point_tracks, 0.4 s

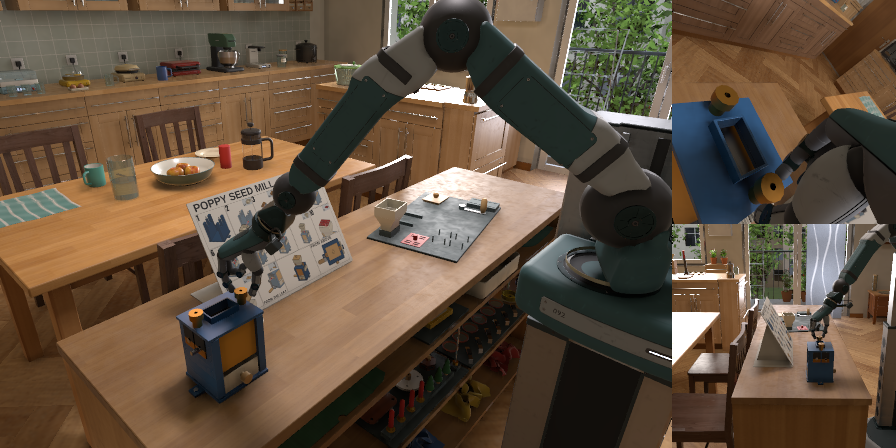R -185 126 921, 0 90 44, -96 -12 24, 16, tips 15 25 124, 15 68 125, 7 44 74. Base. Camera 1474, 1 -91 -42
0: (234.7, 232.6, 0.868)
1: (249.0, 288.7, 0.916)
2: (232.1, 285.9, 0.925)
3: (0.015, 0.025, 0.124)
4: (0.015, 0.068, 0.125)
5: (0.007, 0.044, 0.074)
base: (0.000, 0.000, 0.000)

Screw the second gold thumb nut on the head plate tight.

0: (233.8, 233.8, 0.864)
1: (248.0, 290.4, 0.911)
2: (231.0, 287.7, 0.920)
3: (0.016, 0.025, 0.124)
5: (0.007, 0.044, 0.073)
